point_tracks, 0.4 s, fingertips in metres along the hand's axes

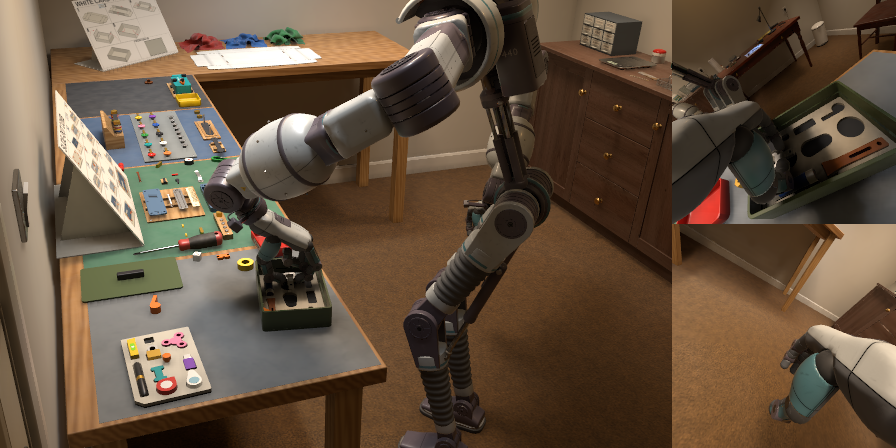R 475 45 2499, -2 89 46, -8 -46 88, 60, tips 21 18 153, 30 98 155, 6 98 154. L -98 123 1549, -2 89 45, -98 7 -19, 6, tips 24 -40 133, 26 -77 135, 9 -56 79. Base. Camera 1676, 2 -89 -45
0: (477.8, 204.7, 2.443)
1: (476.9, 241.9, 2.463)
2: (471.2, 230.7, 2.534)
3 thumb: (0.021, 0.018, 0.153)
4 index: (0.030, 0.098, 0.155)
5 middle: (0.006, 0.098, 0.154)
10: (288.4, 231.1, 1.494)
11: (282.6, 281.7, 1.546)
12: (295.0, 280.7, 1.551)
13 thumb: (0.024, -0.040, 0.133)
14 index: (0.026, -0.077, 0.135)
15 middle: (0.009, -0.056, 0.079)
base: (0.000, 0.000, 0.000)

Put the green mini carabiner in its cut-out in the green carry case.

0: (477.8, 204.6, 2.444)
1: (476.9, 241.8, 2.463)
2: (471.2, 230.7, 2.534)
3 thumb: (0.022, 0.018, 0.153)
10: (287.8, 210.8, 1.479)
11: (280.6, 262.9, 1.531)
12: (295.8, 261.4, 1.537)
13 thumb: (0.024, -0.034, 0.133)
14 index: (0.026, -0.082, 0.135)
15 middle: (0.009, -0.055, 0.086)
